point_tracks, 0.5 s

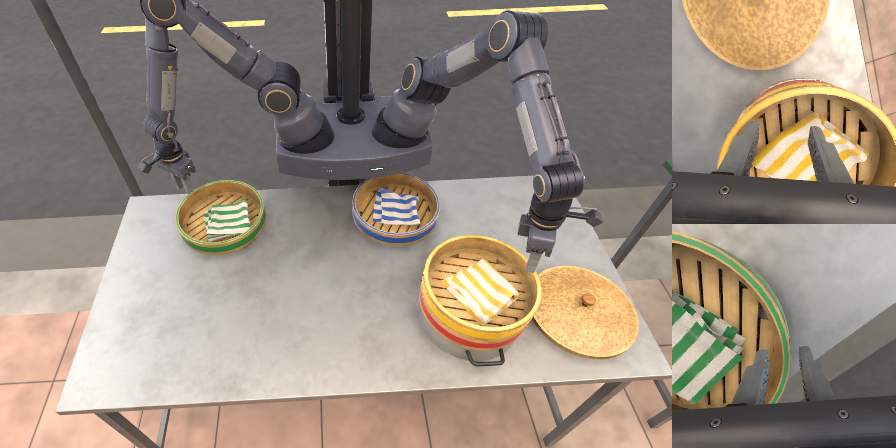R -466 -114 1374, 3 65 76, -84 -40 37, 28. L 441 75 1007, 9 69 72, -36 70 -62, 47. Base. Camera 1796, -2 -65 -76
0: (171.3, 156.1, 1.283)
1: (188.8, 188.9, 1.366)
2: (177.5, 183.1, 1.383)
10: (543.9, 219.4, 0.921)
11: (529.8, 267.9, 0.986)
12: (532.3, 245.7, 1.028)
base: (0.000, 0.000, 0.000)

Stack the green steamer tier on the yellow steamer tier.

0: (173.3, 161.2, 1.298)
1: (190.5, 193.3, 1.381)
2: (179.3, 187.6, 1.398)
10: (574.7, 213.9, 0.931)
11: (557.4, 263.6, 0.993)
12: (567.7, 243.0, 1.031)
